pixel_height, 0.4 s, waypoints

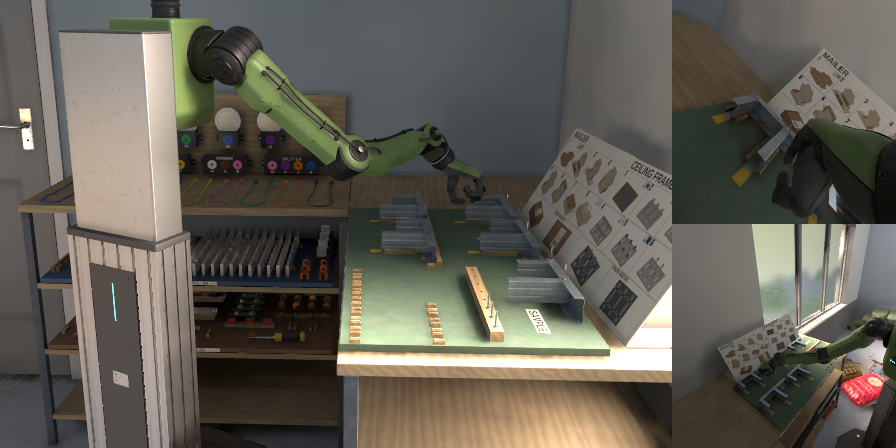R 354 501 1912, 13 99 -5, 97 -12 21, 5, tips 18 33 106, 18 62 108, 6 43 74, -10 41 66. Base. Camera 579, 0 28 96, 100 0 0

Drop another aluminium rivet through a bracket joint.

R467204079500500500500t500500500i500500500m500500500r500500499 B400499508
